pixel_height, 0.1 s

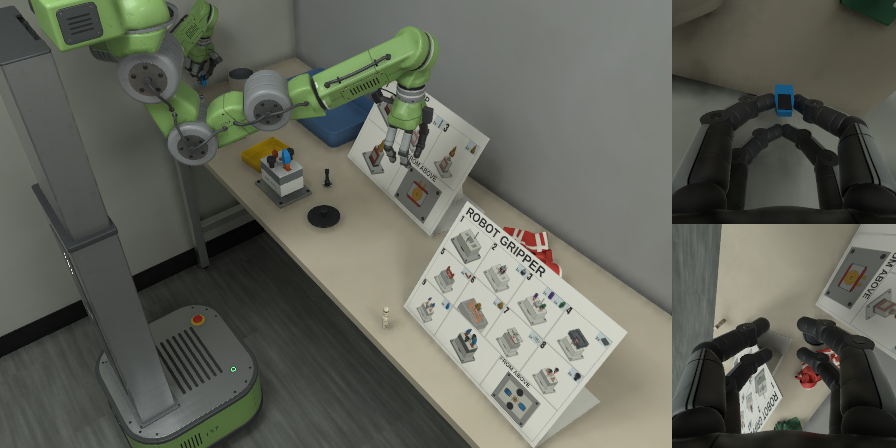R 150 804 1105, 0 100 0, 55 0 83, 27, tips 19 -21 146, 18 21 147, -18 22 147, -18 -21 147. L -484 1046 1909, -24 95 19, -61 0 -80, 12, tips 18 14 146, 18 -15 145, -18 -7 146, -18 3 146. Base. Camera 1124, 0 68 74, 100 1 0

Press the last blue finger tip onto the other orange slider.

R404154319500500500501t500500500i500500500m500500500r500500500 L198075078500500500488t500483492i500523489m500525486r500475485 B500500500
